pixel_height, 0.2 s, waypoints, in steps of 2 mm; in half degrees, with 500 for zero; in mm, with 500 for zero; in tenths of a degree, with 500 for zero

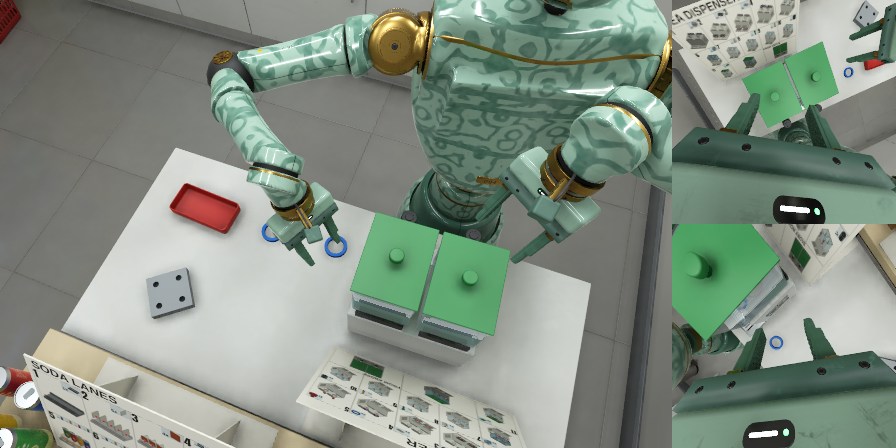R -50 799 329, 28 93 -22, -75 7 -66, 54. L 218 610 269, -34 93 -16, -56 -7 83, 65. Base. Camera 1869, -3 90 43, 100 3 0

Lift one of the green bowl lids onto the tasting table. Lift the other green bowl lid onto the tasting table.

R348247544494484496500 L493235614495517505492 B500500500
